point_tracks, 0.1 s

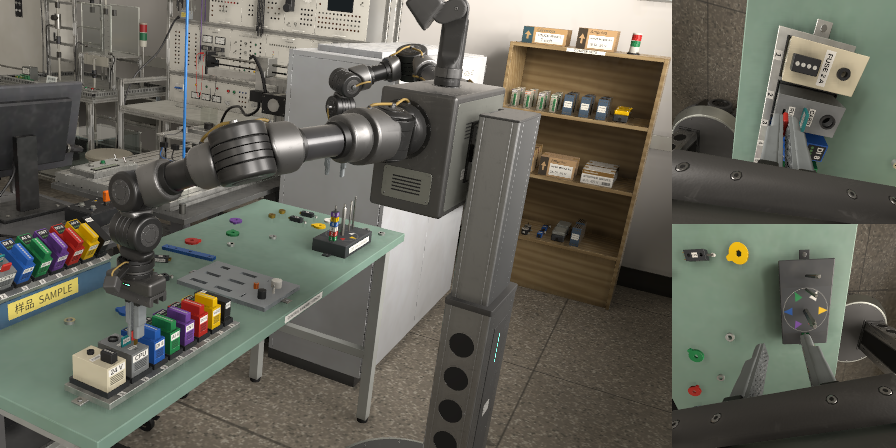R -4 -167 2170, -9 95 31, 96 17 -24, 39. L -390 208 1324, -10 94 31, -89 -22 41, 5. Base. Camera 761, 9 -95 -31
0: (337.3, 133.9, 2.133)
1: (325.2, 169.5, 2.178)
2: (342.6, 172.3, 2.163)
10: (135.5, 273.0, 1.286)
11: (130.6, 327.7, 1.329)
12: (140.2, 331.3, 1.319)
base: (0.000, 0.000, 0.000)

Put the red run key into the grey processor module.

0: (337.2, 134.0, 2.133)
1: (325.1, 169.5, 2.178)
2: (342.5, 172.3, 2.164)
10: (135.5, 275.0, 1.288)
11: (131.5, 329.9, 1.330)
12: (139.3, 332.9, 1.322)
